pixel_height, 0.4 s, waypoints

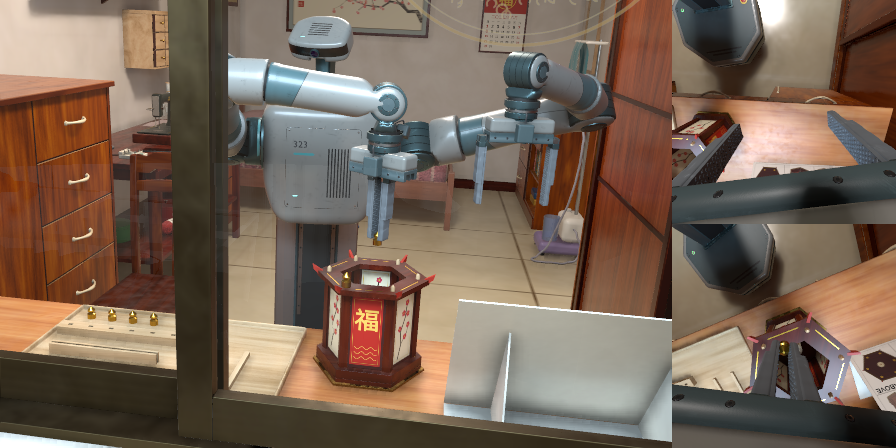R 101 399 1310, -1 100 1, 78 1 -62, 14. L 376 333 1377, 0 100 0, 100 0 5, 128. Base. Camera 655, 1 28 96, 100 -4 0

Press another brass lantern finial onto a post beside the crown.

R398241240499500499486 L510197322 B500500500
